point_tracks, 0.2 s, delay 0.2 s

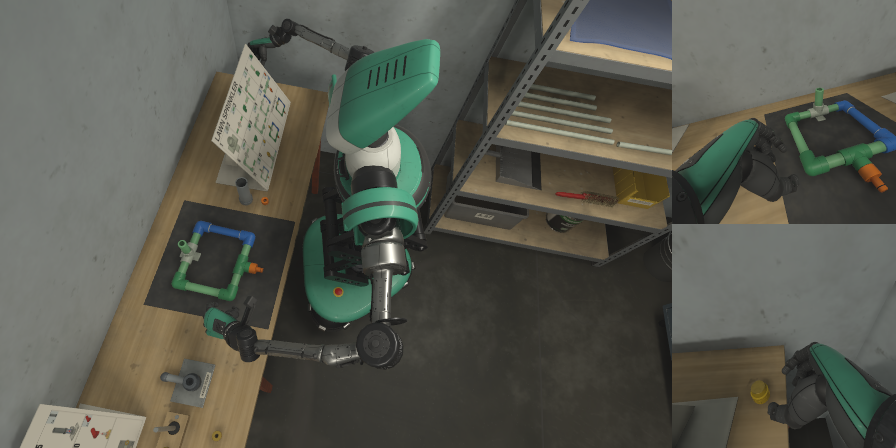R -338 -631 1647, -37 82 43, -87 -47 15, 31, tips 15 15 124, 15 78 126, 6 44 74, -10 40 66, -21 39 59. L -324 243 1196, -5 -10 99, 97 21 7, 23, tips 15 -20 125, 15 -73 126, 6 -43 74, -10 -40 66, -21 -39 59. Base. Camera 1305, 7 -42 -90
0: (259.5, 35.4, 1.594)
1: (256.2, 68.5, 1.643)
2: (245.7, 63.3, 1.650)
3: (0.015, 0.015, 0.124)
4: (0.015, 0.078, 0.126)
5: (0.006, 0.044, 0.074)
6: (-0.010, 0.040, 0.066)
7: (-0.021, 0.039, 0.059)
10: (213.9, 320.0, 1.076)
11: (231.2, 307.8, 1.197)
12: (216.6, 304.8, 1.194)
13: (0.015, -0.020, 0.125)
14: (0.015, -0.073, 0.126)
15: (0.006, -0.043, 0.074)
16: (-0.010, -0.040, 0.066)
17: (-0.021, -0.039, 0.059)
base: (0.000, 0.000, 0.000)

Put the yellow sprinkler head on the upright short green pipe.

0: (258.2, 36.4, 1.595)
1: (255.2, 69.5, 1.644)
2: (244.7, 64.4, 1.652)
3: (0.015, 0.016, 0.124)
4: (0.015, 0.078, 0.125)
5: (0.006, 0.044, 0.075)
10: (213.9, 320.0, 1.076)
11: (231.2, 307.8, 1.197)
12: (216.5, 304.8, 1.194)
17: (-0.022, -0.039, 0.059)
